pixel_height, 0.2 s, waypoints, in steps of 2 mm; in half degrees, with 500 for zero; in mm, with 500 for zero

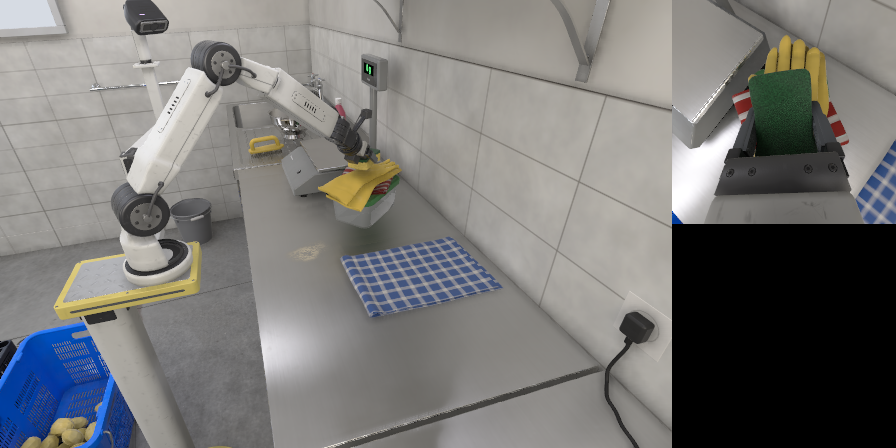R 70 416 1074, 42 64 64, 84 0 -54, 55. Camera 1501, -2 52 86, 100 4 0

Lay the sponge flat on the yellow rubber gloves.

R364162534500500500499
